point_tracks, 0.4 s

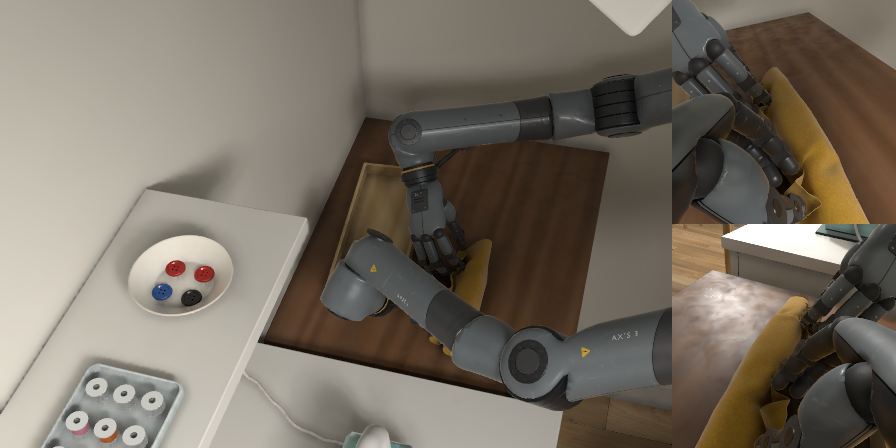R 212 49 1673, 52 69 50, -29 70 -65, 42, tips 17 19 125, 26 75 127, 6 79 126, -15 76 123. L 166 157 1575, 52 69 51, -29 70 -65, 17, tips 17 -31 123, 25 -65 125, 6 -64 124, -14 -66 122. Base. Camera 1275, -8 -70 -71
0: (423.3, 203.4, 1.613)
1: (459.8, 238.8, 1.693)
2: (452.4, 264.1, 1.653)
3: (0.017, 0.019, 0.125)
4: (0.026, 0.075, 0.127)
5: (0.006, 0.079, 0.126)
6: (-0.015, 0.076, 0.123)
10: (400.3, 270.3, 1.514)
11: (433.4, 327.2, 1.563)
12: (438.5, 310.1, 1.587)
13: (0.017, -0.031, 0.123)
14: (0.025, -0.065, 0.125)
15: (0.006, -0.064, 0.124)
16: (-0.014, -0.066, 0.122)
base: (0.000, 0.000, 0.000)

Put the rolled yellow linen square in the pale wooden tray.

0: (420.1, 186.3, 1.584)
1: (459.2, 219.6, 1.671)
2: (444.2, 255.2, 1.618)
3: (0.017, 0.005, 0.123)
4: (0.027, 0.088, 0.125)
5: (0.006, 0.088, 0.125)
6: (-0.016, 0.089, 0.122)
10: (395.2, 257.6, 1.491)
11: (428.1, 319.8, 1.534)
12: (435.4, 294.3, 1.569)
13: (0.017, -0.022, 0.124)
14: (0.026, -0.073, 0.125)
15: (0.006, -0.073, 0.125)
16: (-0.015, -0.074, 0.121)
base: (0.000, 0.000, 0.001)
